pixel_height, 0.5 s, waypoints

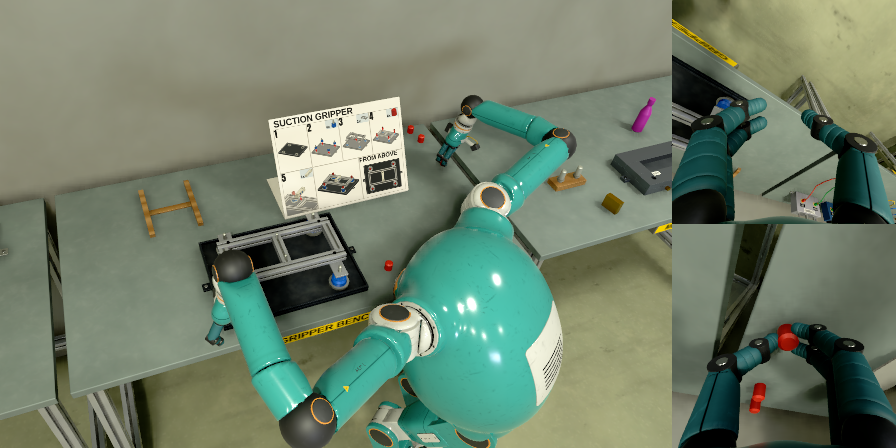R 445 1218 1515, -15 98 11, -63 -2 -78, 10, tips 0 -12 144, 12 16 146, -12 14 146. L -167 1044 684, -11 99 8, -57 0 -82, 38, tips 0 28 145, 12 -27 147, -12 -27 147. Base. Camera 1242, 4 72 70, 100 -6 0

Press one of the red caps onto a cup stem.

R445154042500500500490t500529482i500475488m500476488 L228330198t500500500i500500500m500500500 B500500500
